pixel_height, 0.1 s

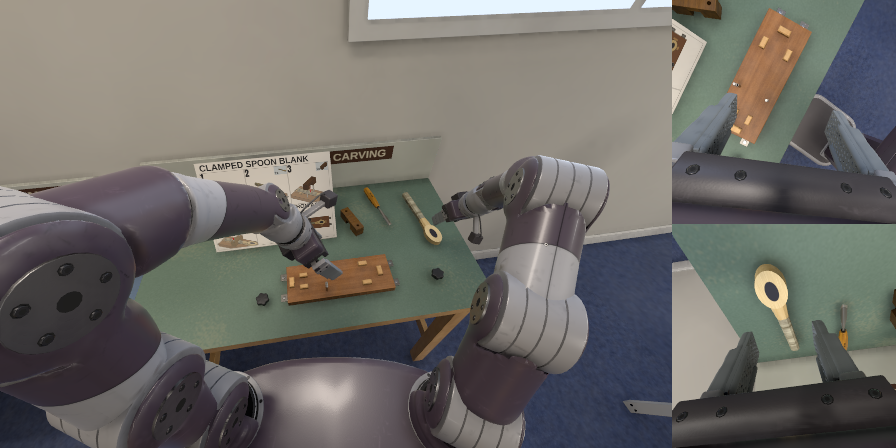R 340 617 539, -10 89 44, -98 -1 -21, 58. L -26 495 326, 38 90 22, 45 3 -89, 94. Base. Head 0 50. Camera 768, 0 77 64, 100 0 0

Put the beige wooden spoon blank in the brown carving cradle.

R437212120512496502500 L323254273 E499500
